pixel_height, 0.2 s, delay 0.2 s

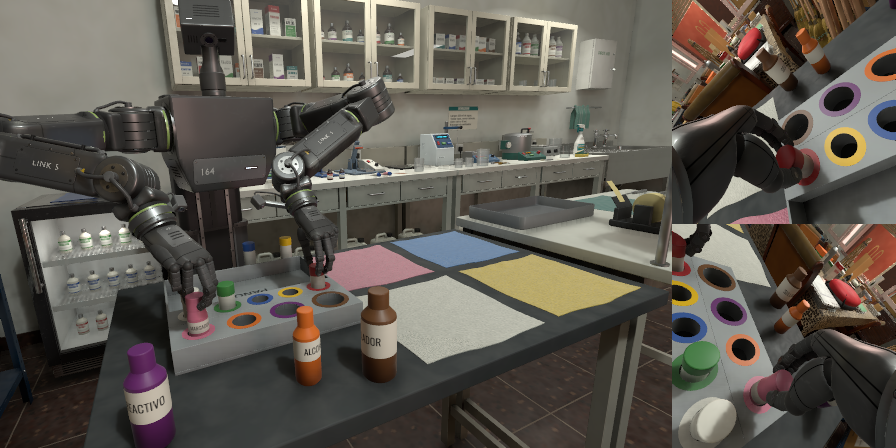R -219 235 521, 1 100 1, 88 0 -48, 20, tips 12 21 105, 20 53 106, 6 55 105, -9 36 47, -18 35 42. L -47 248 680, 4 100 -1, -60 3 80, 23, tips 12 -20 104, 20 -56 105, 5 -56 105, -9 -36 47, -18 -35 43. Base. Camera 327, -1 23 97, 100 4 0

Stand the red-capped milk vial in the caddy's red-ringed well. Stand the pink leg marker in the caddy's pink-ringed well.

R196299092500500500504t500499500i500502500m500502500r500499500l500500500 L315267079500500500504t500502500i500498500m500497500r500501500l500500500
